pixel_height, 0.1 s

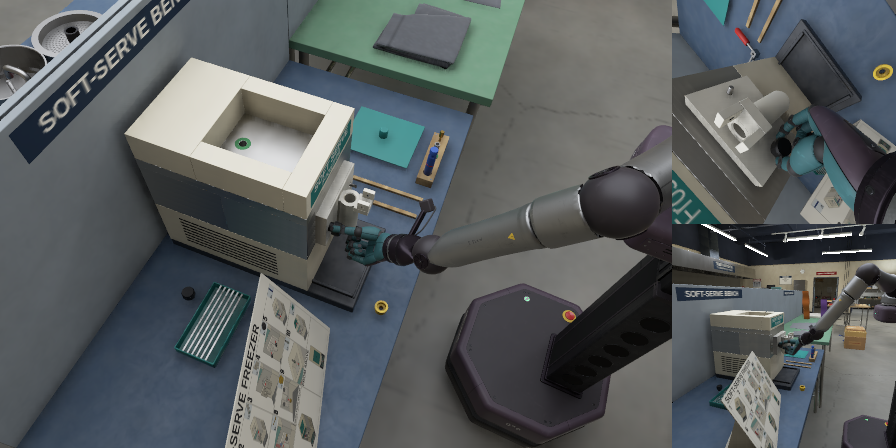R 46 934 602, -94 1 35, 13 94 31, 12, tips 7 27 125, 23 63 125, 6 45 71, -10 42 62, -21 41 56. Base. Camera 1188, 3 83 55, 100 -4 0

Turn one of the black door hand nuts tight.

R338228255500500500488t513517495i496486495m500500499r500500499l500500499 B500500500
